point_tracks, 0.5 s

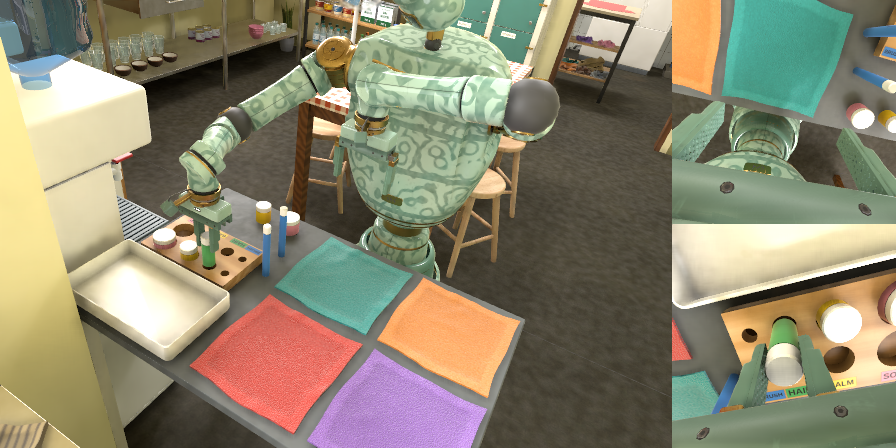R -293 44 1120, -10 81 58, -86 -37 36, 29. L 56 -98 1074, -11 81 58, -86 -36 35, 110. Base. Camera 816, 11 -81 -58
0: (203.9, 198.2, 1.050)
1: (214.9, 246.4, 1.111)
2: (198.5, 238.2, 1.129)
10: (368.8, 127.8, 1.004)
11: (335.1, 168.5, 1.097)
12: (387.5, 188.2, 1.052)
base: (0.000, 0.000, 0.000)

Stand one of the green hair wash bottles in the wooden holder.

0: (204.1, 201.4, 1.056)
1: (214.2, 248.7, 1.117)
2: (199.5, 241.3, 1.133)
10: (368.8, 127.7, 1.005)
11: (335.1, 168.4, 1.097)
12: (387.4, 188.1, 1.052)
base: (0.000, 0.000, -0.001)
